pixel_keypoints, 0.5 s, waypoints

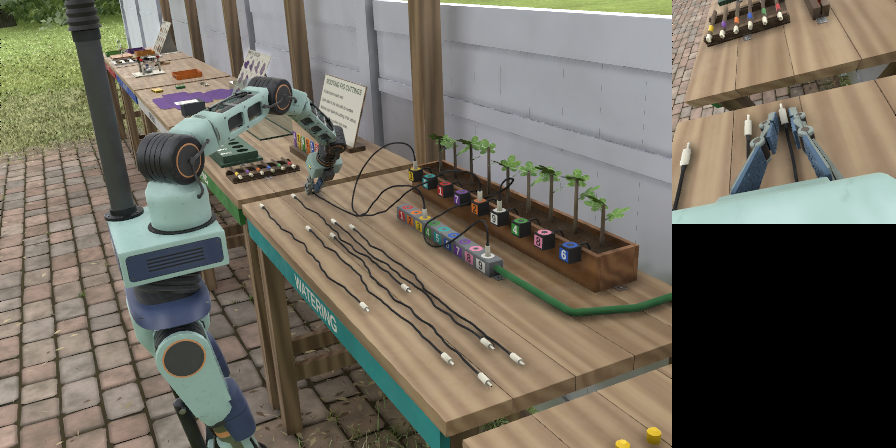R -73 -118 2296, -24 45 86, 90 -23 37, 21. Base. Camera 1595, -9 -93 -36

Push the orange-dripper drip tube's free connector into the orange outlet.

R485416500474446502479444498 B500500500
